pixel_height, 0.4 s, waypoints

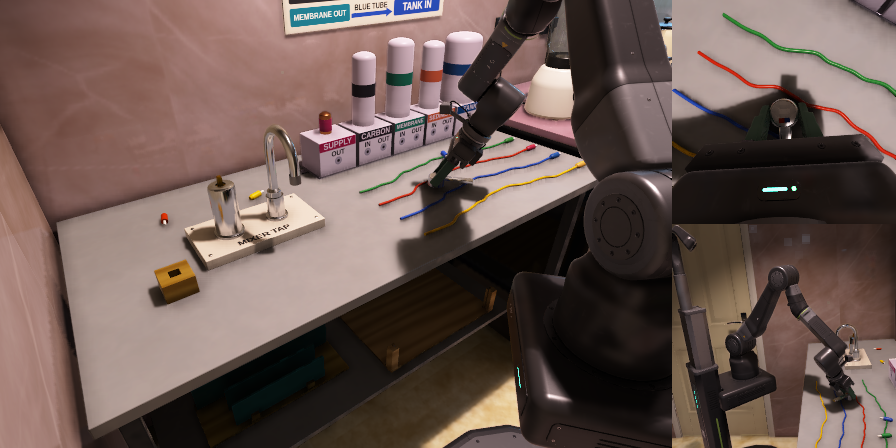R 237 453 914, -49 86 17, 32 0 95, 40. Camera 485, -2 54 84, 100 3 0

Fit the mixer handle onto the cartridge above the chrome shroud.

R395140129500515500490
